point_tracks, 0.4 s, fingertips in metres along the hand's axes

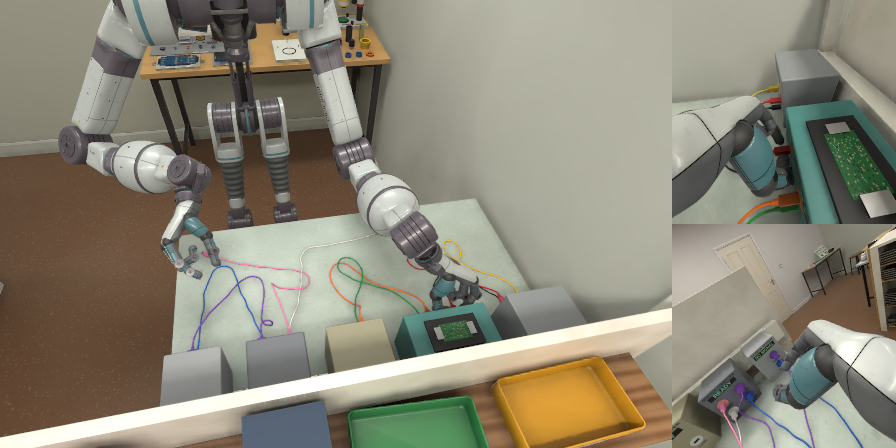R -312 100 926, 62 78 -1, -68 53 -50, 16, tips 21 33 153, 23 83 155, 9 55 93. L 293 220 966, 2 93 37, -93 15 -32, 10, tips 23 -36 133, 26 -79 136, 9 -55 86. Base. Camera 943, 4 -65 -76
0: (173.1, 225.6, 0.928)
1: (210.3, 260.7, 0.935)
2: (197.6, 269.5, 0.918)
3 thumb: (0.021, 0.033, 0.153)
4 index: (0.023, 0.083, 0.155)
5 middle: (0.009, 0.055, 0.093)
10: (457.4, 268.7, 0.922)
11: (447.6, 312.8, 0.961)
12: (457.9, 310.0, 0.971)
13 thumb: (0.023, -0.036, 0.133)
14 index: (0.026, -0.079, 0.136)
15 middle: (0.009, -0.055, 0.086)
base: (0.000, 0.000, 0.000)

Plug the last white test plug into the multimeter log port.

0: (175.0, 224.7, 0.930)
1: (212.4, 259.6, 0.938)
2: (199.8, 268.4, 0.921)
4 index: (0.022, 0.083, 0.154)
10: (457.4, 266.4, 0.920)
11: (448.0, 310.5, 0.961)
12: (457.5, 308.0, 0.970)
13 thumb: (0.024, -0.036, 0.133)
14 index: (0.026, -0.080, 0.135)
15 middle: (0.009, -0.055, 0.091)
